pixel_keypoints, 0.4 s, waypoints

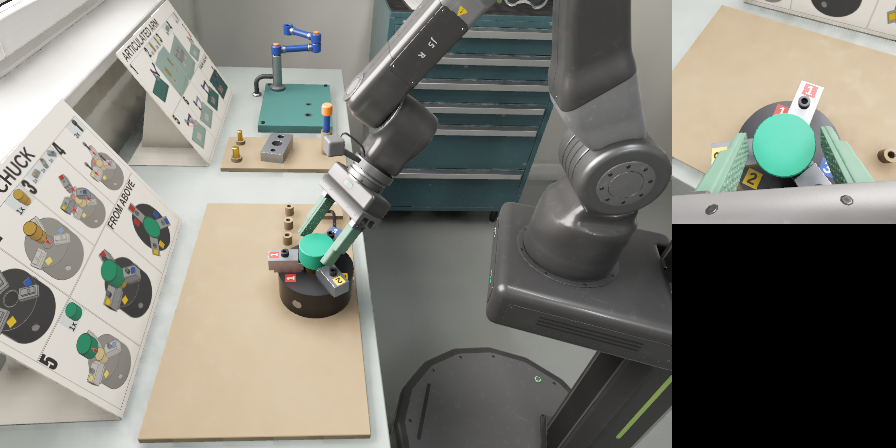R -28 31 722, -58 78 22, -50 -56 66, 66. Base. Camera 602, 4 -77 -64

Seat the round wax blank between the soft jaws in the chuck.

R541388465515518446475452484 B500500500
